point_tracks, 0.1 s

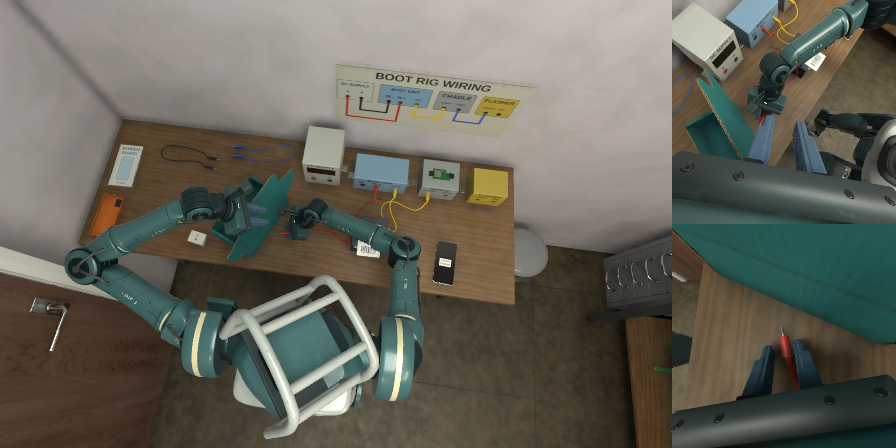R -170 28 1358, -52 33 79, -11 -94 32, 25. L -198 -20 1023, 52 12 85, 27 92 -29, 24. Base. Camera 1322, 0 -32 -95
0: (302.2, 219.3, 1.263)
1: (287.2, 236.9, 1.351)
2: (286.3, 225.0, 1.365)
10: (226.4, 208.6, 0.922)
11: (262.4, 223.0, 1.017)
12: (258.9, 207.8, 1.030)
base: (0.000, 0.000, 0.000)

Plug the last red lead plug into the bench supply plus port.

0: (302.1, 220.2, 1.272)
1: (287.3, 237.6, 1.359)
2: (286.4, 225.7, 1.373)
10: (226.5, 208.6, 0.922)
11: (262.5, 223.0, 1.017)
12: (259.0, 207.8, 1.030)
